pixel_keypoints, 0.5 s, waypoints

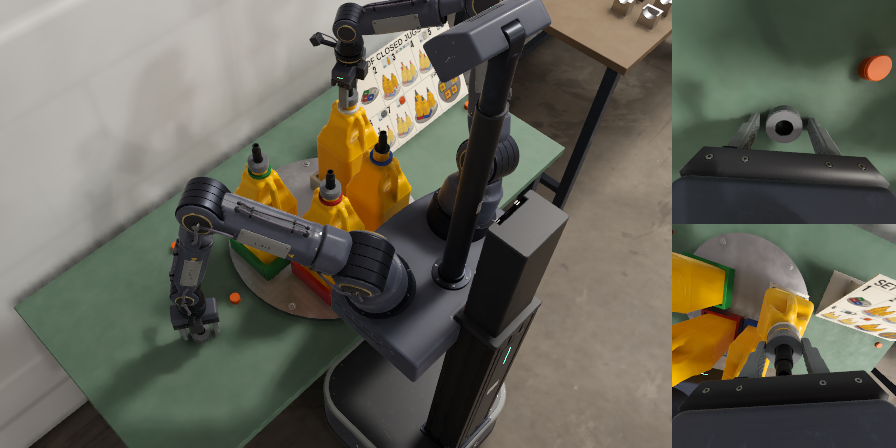R 31 -322 1766, 0 58 81, 38 -75 54, 49. L -344 274 1796, 0 58 81, 98 -18 12, 69. Base. Camera 1620, 0 -58 -81

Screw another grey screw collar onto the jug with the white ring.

R512254501500310511523308491 L357625500 B500500500
